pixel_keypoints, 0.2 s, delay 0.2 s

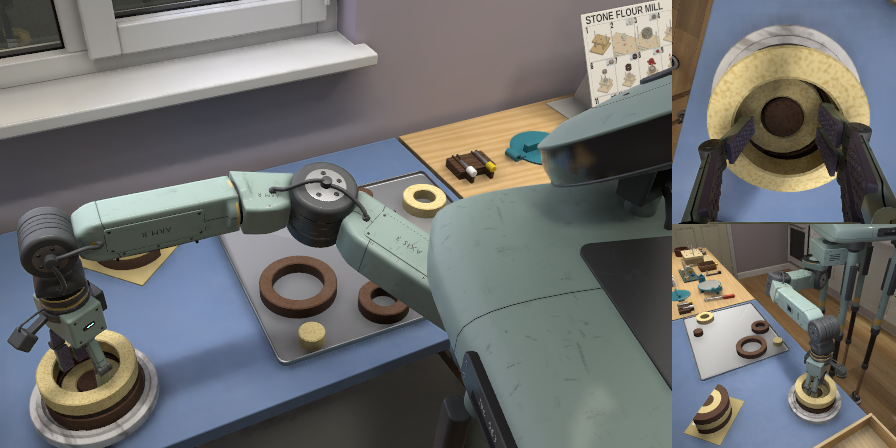R -368 215 995, -2 78 62, -79 -40 47, 66. Base. Camera 872, 2 -78 -62

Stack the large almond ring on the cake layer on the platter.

R237635505274742504237696506 B500500500
